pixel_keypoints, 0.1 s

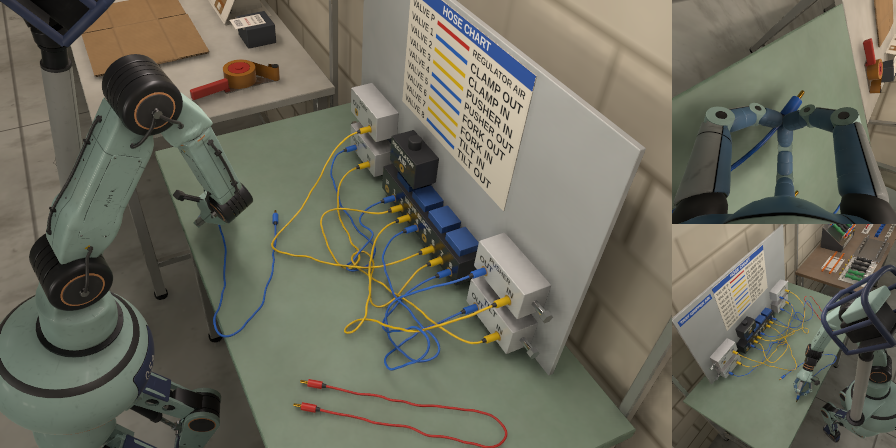R -305 -41 1573, -34 3 94, 62 -74 25, 3, tips 0 -11 131, 7 4 129, -8 6 132. Base. Camera 1105, 0 -72 -70

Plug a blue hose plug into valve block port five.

R397465487388471490393463488t500503499i500500501m504496497
